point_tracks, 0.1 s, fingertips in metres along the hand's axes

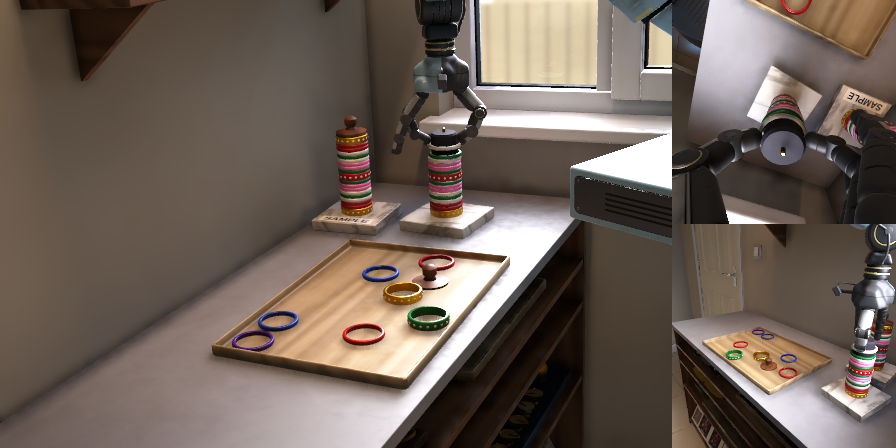R 222 -174 1920, 8 94 32, -99 3 15, 52, tips 0 -39 163, 30 95 176, 0 36 165, -30 95 176. Camera 671, -8 -94 -33
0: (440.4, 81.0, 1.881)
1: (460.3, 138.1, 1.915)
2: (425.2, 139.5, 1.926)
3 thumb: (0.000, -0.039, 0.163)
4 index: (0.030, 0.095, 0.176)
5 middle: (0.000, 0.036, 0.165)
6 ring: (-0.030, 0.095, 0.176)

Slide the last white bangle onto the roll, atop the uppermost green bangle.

0: (440.6, 85.4, 1.884)
1: (456.6, 142.5, 1.919)
2: (428.9, 143.5, 1.927)
3 thumb: (0.000, -0.035, 0.161)
5 middle: (0.000, 0.030, 0.163)
6 ring: (-0.030, 0.094, 0.176)
